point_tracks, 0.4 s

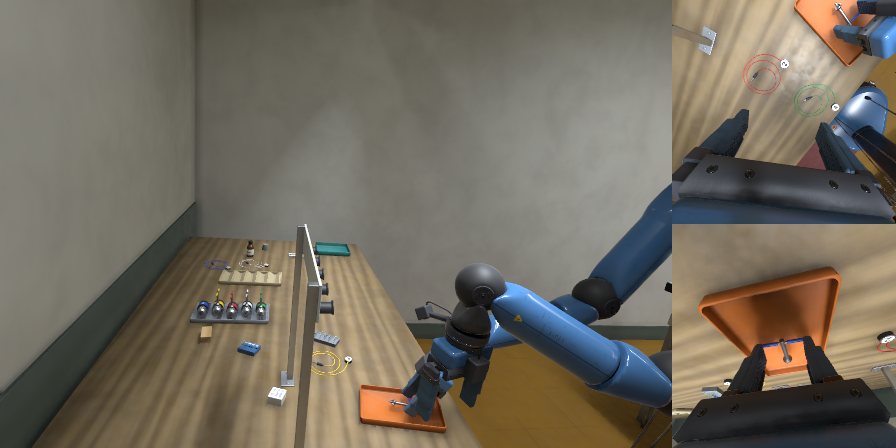R 180 431 924, -58 78 24, -8 25 -97, 53. L 192 311 659, -16 95 27, 88 1 48, 94. Base. Camera 664, 10 -96 -25
0: (440.6, 366.1, 0.894)
1: (407.2, 389.8, 0.959)
2: (410.5, 410.6, 0.889)
10: (462.6, 342.2, 0.626)
11: (468.9, 395.0, 0.686)
12: (420.3, 409.3, 0.632)
base: (0.000, 0.000, 0.000)

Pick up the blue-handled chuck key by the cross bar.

0: (440.7, 331.8, 0.891)
1: (413.2, 367.2, 0.937)
2: (414.8, 379.2, 0.875)
10: (462.9, 342.1, 0.626)
11: (469.1, 394.9, 0.686)
12: (420.5, 409.2, 0.632)
